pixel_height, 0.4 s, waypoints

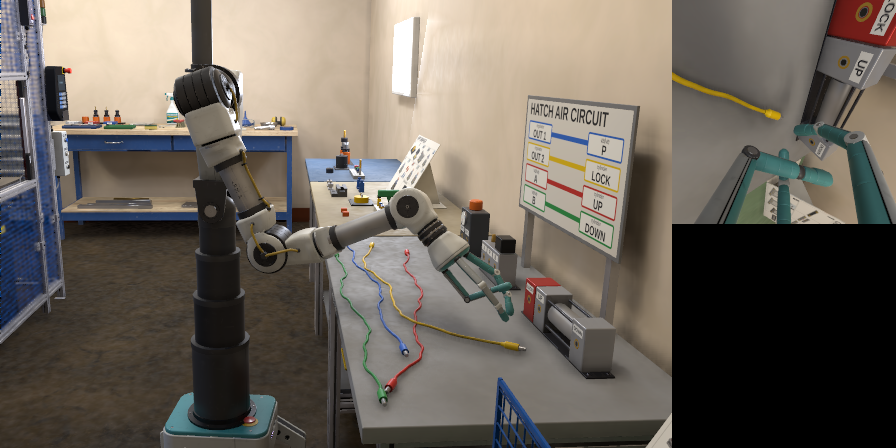R 342 476 1215, 62 69 -36, 63 -72 -29, 52, tips 0 53 154, 19 11 199, -19 11 199. Base. Camera 545, 0 23 97, 100 -1 0

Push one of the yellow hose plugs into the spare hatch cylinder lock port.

R497329037508507505499t500500501i501501501m499501501 B500500500
